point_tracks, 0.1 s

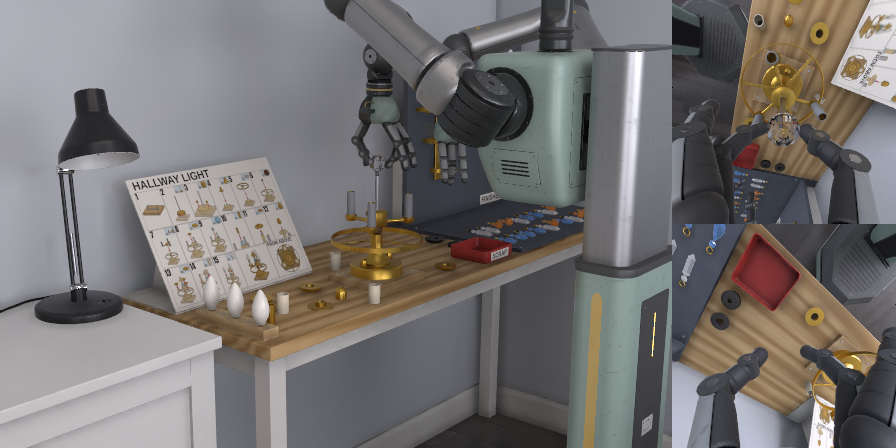R 277 -117 2355, 1 97 23, 3 23 -97, 37, tips 0 -28 145, 23 103 129, 0 27 146, -23 102 129. L 94 -145 2171, -1 97 24, -88 -13 45, 34, tips 0 27 144, 23 -78 145, 0 -26 146, -23 -78 145. Base. Camera 630, 0 -97 -23
0: (448.7, 126.6, 2.327)
1: (446.0, 173.1, 2.382)
2: (449.3, 177.4, 2.327)
3: (0.000, -0.028, 0.145)
4: (0.023, 0.103, 0.129)
5: (0.000, 0.027, 0.146)
6: (-0.023, 0.102, 0.129)
10: (377.9, 106.0, 2.143)
11: (365.8, 157.9, 2.184)
12: (387.5, 160.1, 2.159)
13: (0.000, 0.027, 0.144)
14: (0.023, -0.078, 0.145)
15: (0.000, -0.026, 0.146)
16: (-0.023, -0.078, 0.145)
base: (0.000, 0.000, 0.000)

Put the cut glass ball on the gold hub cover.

0: (448.6, 126.6, 2.327)
1: (445.9, 173.2, 2.382)
2: (449.1, 177.3, 2.327)
4: (0.023, 0.102, 0.129)
5: (0.000, 0.026, 0.146)
10: (377.8, 110.0, 2.144)
11: (368.7, 162.0, 2.182)
12: (384.4, 163.7, 2.164)
13: (0.000, 0.017, 0.142)
15: (0.000, -0.012, 0.143)
16: (-0.023, -0.078, 0.144)
